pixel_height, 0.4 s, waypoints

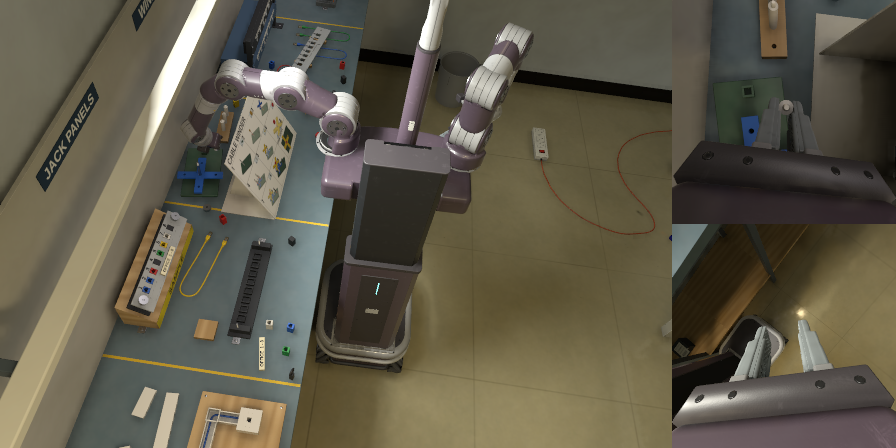R 477 1360 1350, -33 87 38, 76 1 65, 36. L -347 1441 1333, 12 84 52, 97 1 -24, 14. Base. Camera 1553, 5 82 57, 100 -6 0

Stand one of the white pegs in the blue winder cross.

R448134193 L212164091495507501486 B500500500
